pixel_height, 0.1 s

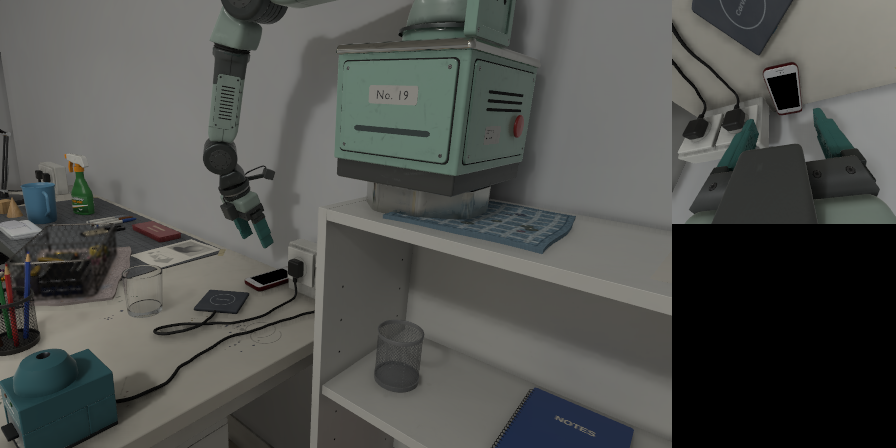R -180 327 1004, 30 92 27, -69 1 73, 80. Camera 462, 1 27 96, 100 -5 0

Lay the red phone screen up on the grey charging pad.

R263248096501497500500
